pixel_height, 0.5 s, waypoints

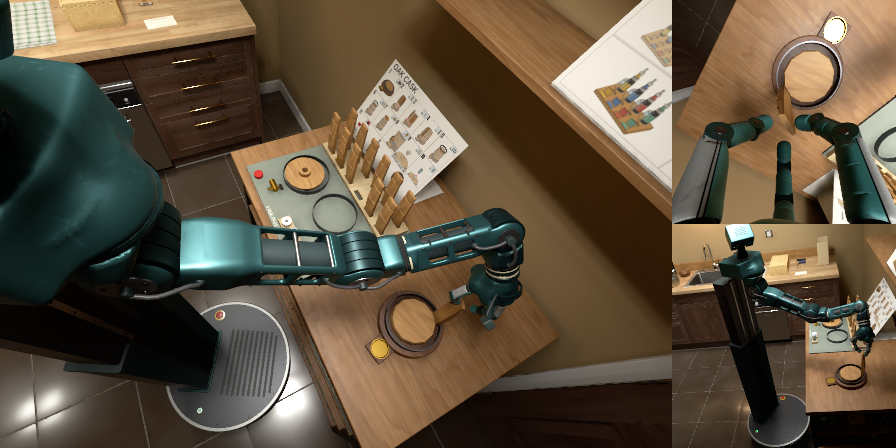R 395 705 217, 0 100 -1, -59 1 81, 31, tips 0 -24 153, 20 12 153, -21 12 152. Base. Camera 925, 10 86 49, 99 -12 0

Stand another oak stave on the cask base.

R447253252499489505501t500500500i499500500m500500500 B500500501
